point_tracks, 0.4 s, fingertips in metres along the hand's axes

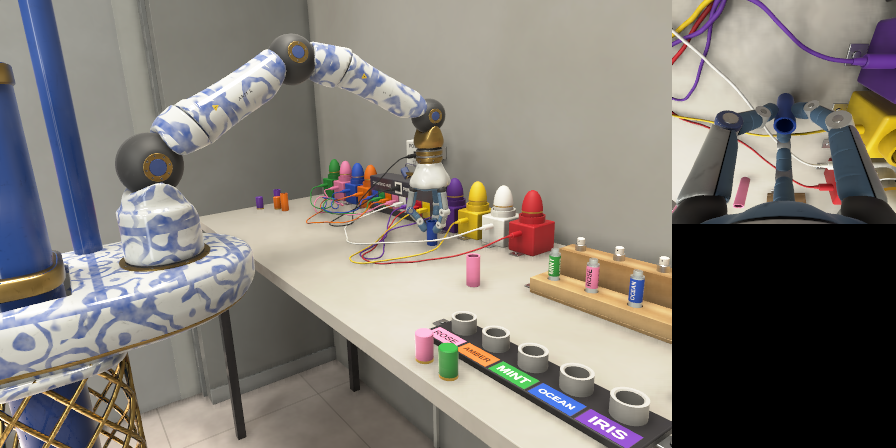R 223 3 1129, 8 96 26, 100 -7 -2, 18, tips 0 -16 147, 16 9 146, -15 9 147. Base. Camera 360, -7 -96 -26
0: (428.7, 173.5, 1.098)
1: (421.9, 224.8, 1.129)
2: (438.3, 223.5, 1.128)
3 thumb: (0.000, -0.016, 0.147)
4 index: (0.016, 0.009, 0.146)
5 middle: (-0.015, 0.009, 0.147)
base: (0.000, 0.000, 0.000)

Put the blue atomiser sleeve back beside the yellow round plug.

0: (429.0, 175.2, 1.098)
1: (424.9, 226.2, 1.129)
2: (435.7, 225.4, 1.129)
3 thumb: (0.000, -0.013, 0.146)
4 index: (0.006, 0.003, 0.146)
5 middle: (-0.007, 0.004, 0.143)
